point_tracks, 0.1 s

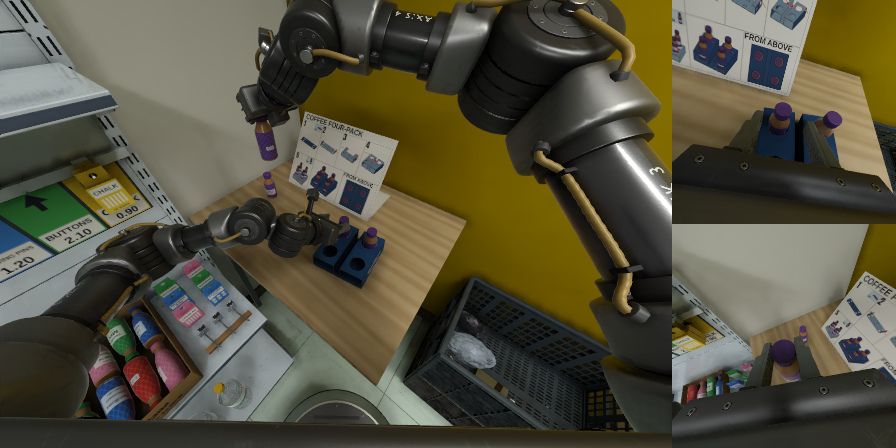R -174 -246 511, -52 -8 85, 78 -45 43, 29. L -1 -7 654, 47 -14 87, 83 41 -38, 57. Base. Head 1 47. Camera 618, 0 -68 -73
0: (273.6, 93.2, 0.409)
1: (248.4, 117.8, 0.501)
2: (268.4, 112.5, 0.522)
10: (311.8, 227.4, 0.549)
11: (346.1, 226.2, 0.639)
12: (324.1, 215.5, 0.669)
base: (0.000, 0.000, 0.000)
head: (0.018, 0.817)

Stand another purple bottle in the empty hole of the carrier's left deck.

0: (275.4, 96.3, 0.410)
1: (256.0, 118.6, 0.508)
2: (264.1, 116.4, 0.517)
10: (309.2, 227.6, 0.549)
11: (345.3, 226.7, 0.637)
12: (320.1, 214.6, 0.670)
